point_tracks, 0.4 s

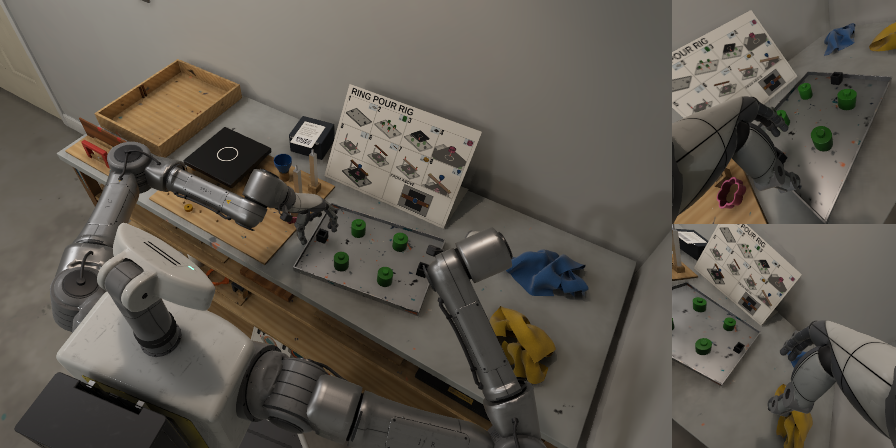R 276 101 1066, -2 64 77, 40 -70 59, 71, tips 12 8 134, 26 95 135, 6 95 135, -11 43 71. L -48 25 1340, 14 75 64, -82 45 -36, 71, tips 12 -7 134, 26 -95 136, 7 -95 135, -11 -44 71. Base. Camera 2002, 0 -64 -77
0: (477.1, 235.3, 0.973)
1: (458.4, 286.3, 1.039)
2: (468.7, 254.3, 1.092)
3: (0.012, 0.008, 0.134)
4: (0.026, 0.095, 0.135)
5: (0.006, 0.095, 0.135)
6: (-0.011, 0.043, 0.071)
10: (309.8, 197.5, 1.263)
11: (303.1, 240.3, 1.324)
12: (331.2, 224.7, 1.356)
13: (0.012, -0.007, 0.134)
14: (0.026, -0.095, 0.136)
15: (0.007, -0.095, 0.135)
16: (-0.011, -0.044, 0.071)
base: (0.000, 0.000, 0.000)

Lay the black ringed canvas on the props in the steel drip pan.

0: (446.9, 211.8, 1.025)
1: (428.4, 261.0, 1.092)
2: (441.3, 231.0, 1.146)
3: (0.011, 0.007, 0.134)
4: (0.026, 0.096, 0.135)
10: (281.1, 178.5, 1.282)
11: (276.8, 222.3, 1.341)
12: (303.6, 205.5, 1.379)
